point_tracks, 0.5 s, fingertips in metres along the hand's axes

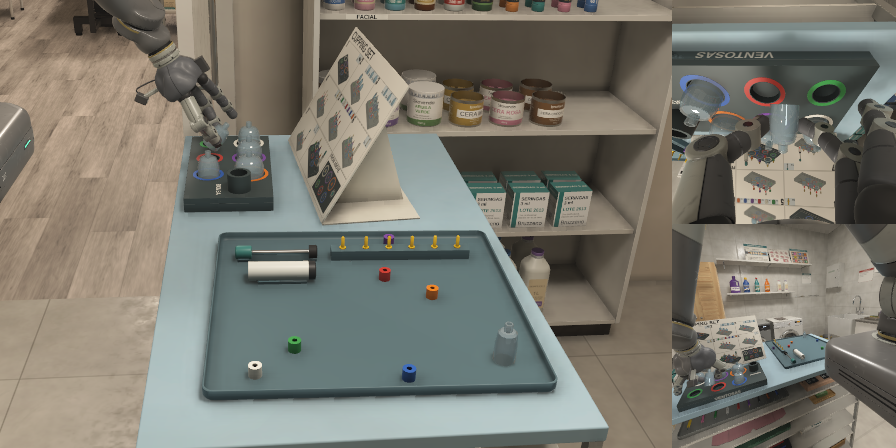R -256 -193 1707, 48 77 42, -4 -46 89, 32, tips 0 -29 175, 30 98 175, 0 26 178, -30 94 177. Base. Camera 703, 3 -89 -46
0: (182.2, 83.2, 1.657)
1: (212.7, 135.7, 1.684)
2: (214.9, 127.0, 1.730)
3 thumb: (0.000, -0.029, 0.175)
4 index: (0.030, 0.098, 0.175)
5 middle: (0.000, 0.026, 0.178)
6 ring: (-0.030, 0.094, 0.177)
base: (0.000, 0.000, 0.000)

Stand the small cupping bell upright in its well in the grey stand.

0: (176.9, 86.6, 1.664)
1: (211.9, 135.1, 1.694)
2: (214.0, 128.7, 1.727)
3 thumb: (0.000, -0.022, 0.173)
5 middle: (0.000, 0.016, 0.175)
6 ring: (-0.030, 0.094, 0.176)
